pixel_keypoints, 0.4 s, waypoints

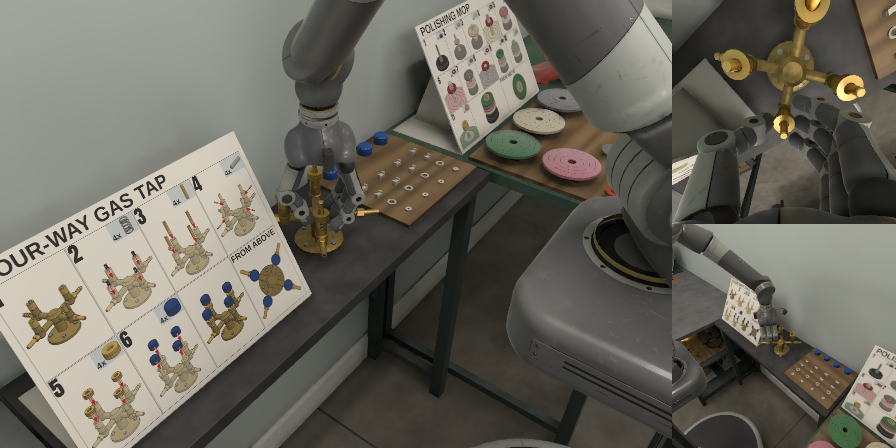R -26 -21 1036, 0 79 61, 97 -15 20, 24, tips 0 -25 176, 30 19 177, 0 23 178, -30 18 177. Base. Camera 727, 0 -79 -61

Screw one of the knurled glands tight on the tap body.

R483389500476478508493483492t500507498i500500500m500494499r500501500 B500500500
